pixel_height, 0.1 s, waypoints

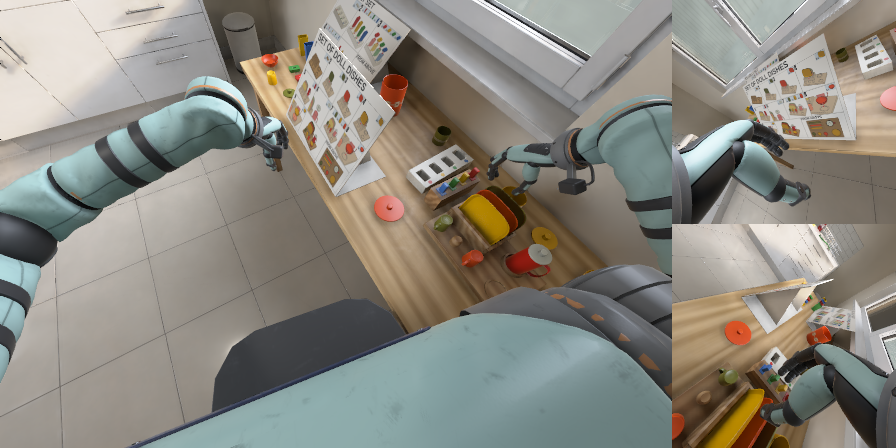R 370 400 312, 16 98 -7, -52 15 84, 41, tips 13 12 104, 18 66 105, 3 67 105. L -112 405 378, 5 100 1, -24 2 -97, 50, tips 13 -8 105, 18 -71 106, 3 -71 105. Base. Camera 650, 3 89 46, 100 -4 0

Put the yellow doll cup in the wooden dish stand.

R505160274510540514500t500500500i500499500m500500500 L277154246500499500499t500501500i500500500m500500500 B500500500
